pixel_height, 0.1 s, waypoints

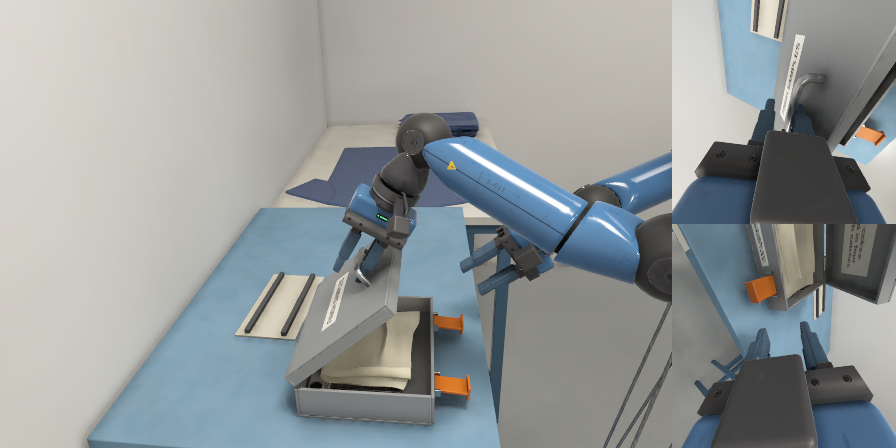R 218 478 807, -80 59 13, -58 -81 9, 45. L -3 382 695, -48 87 8, 86 49 -14, 27. Base. Camera 579, -3 41 91, 100 7 0

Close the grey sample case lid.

R475275101500500500500 L373280172503500517499 B500500500
